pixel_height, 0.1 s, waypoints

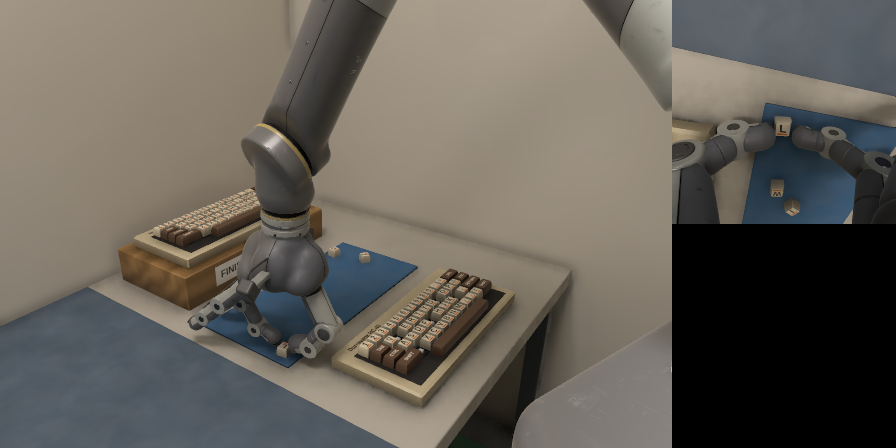R -73 479 667, -5 100 3, -89 -6 45, 15, tips 0 -20 158, 30 125 157, 0 18 160, -30 122 159. Camera 497, 0 41 91, 100 0 0

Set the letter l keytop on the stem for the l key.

R284344018500501501491t500505500i500499500m500495500r500503497
